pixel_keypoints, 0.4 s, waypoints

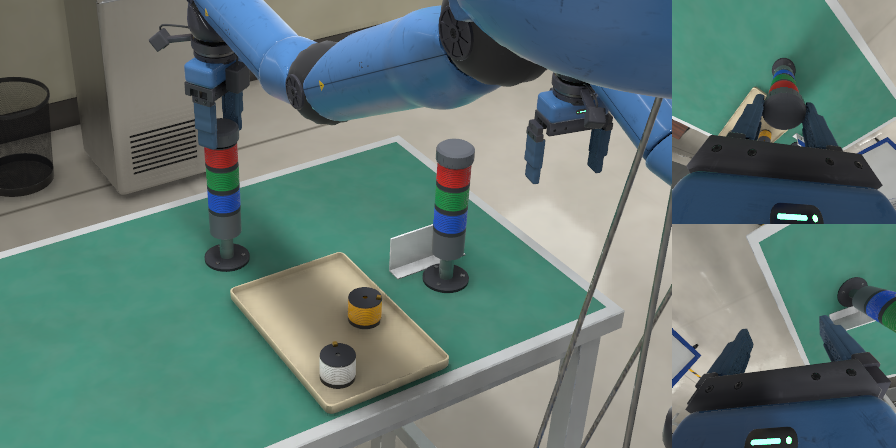R 342 -85 1679, -1 83 56, -95 17 -27, 94. L -171 -139 1657, -1 83 56, 50 -48 72, 54. Base. Camera 1045, 1 -83 -56

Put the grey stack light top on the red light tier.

R736308500 L380253500407348499362377502 B500500500
